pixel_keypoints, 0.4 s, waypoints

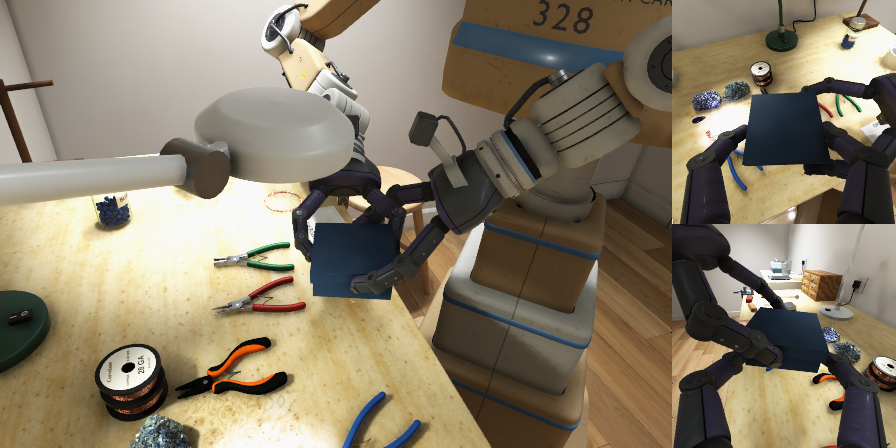R 16 28 525, 5 77 -64, -100 0 -7, 74, tips 0 -47 146, 0 44 147. L 29 28 487, -77 51 39, 3 -58 82, 79, tips 0 50 146, 0 -46 146. Camera 470, 4 -82 -57

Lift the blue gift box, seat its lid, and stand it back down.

R507425500549537499478537501t500512499i500481498 L627458515525512496526585519t500489500i500519498
